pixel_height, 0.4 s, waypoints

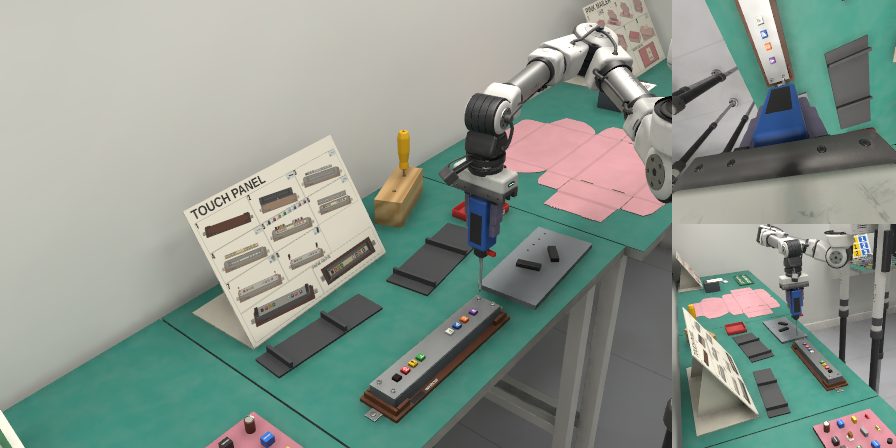R 232 707 1141, 1 100 0, -69 0 73, 42. Base. Camera 919, -3 52 86, 100 6 0

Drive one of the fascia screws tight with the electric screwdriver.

R481229202500500500490 B500500500
